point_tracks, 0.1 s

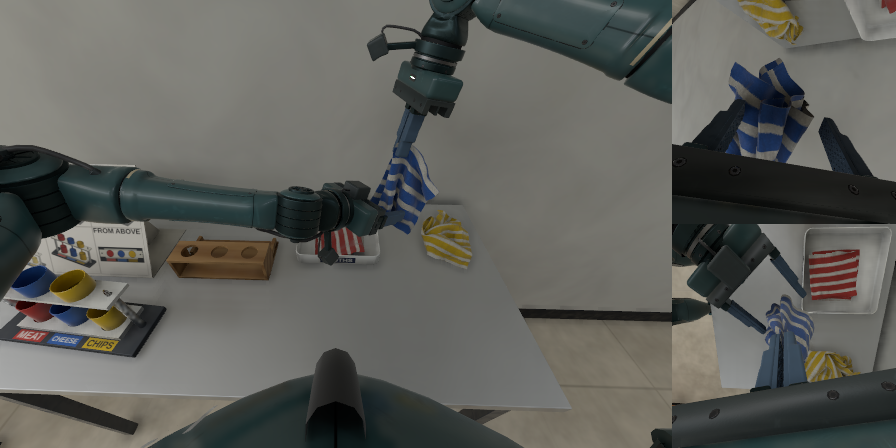R 115 -133 441, -19 75 63, -20 -66 73, 3. L 89 -39 507, 68 -11 72, -67 -51 55, 83. Base. Head 0 43. Camera 584, 0 -73 -68
0: (429.9, 69.0, 0.366)
1: (403.2, 150.0, 0.433)
2: (398.1, 144.3, 0.450)
10: (339.3, 207.9, 0.421)
11: (360.8, 192.4, 0.535)
12: (399.7, 216.3, 0.479)
base: (0.000, 0.000, 0.000)
head: (-0.001, 0.750)

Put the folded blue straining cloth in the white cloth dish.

0: (429.9, 69.0, 0.366)
1: (403.3, 150.1, 0.433)
2: (398.1, 144.3, 0.450)
10: (341.3, 208.1, 0.425)
11: (362.4, 192.1, 0.540)
12: (401.2, 215.8, 0.484)
